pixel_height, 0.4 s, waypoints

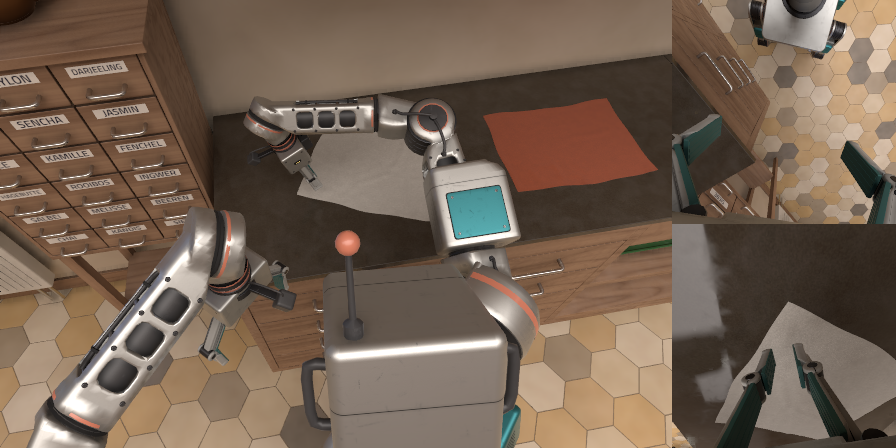R -87 880 725, 30 94 14, -43 0 90, 26. L -164 709 271, 0 100 0, -58 0 -81, 144. Camera 942, -3 83 55, 100 3 0

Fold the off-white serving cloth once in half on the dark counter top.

R303182034501492499500 L252321233500500500500
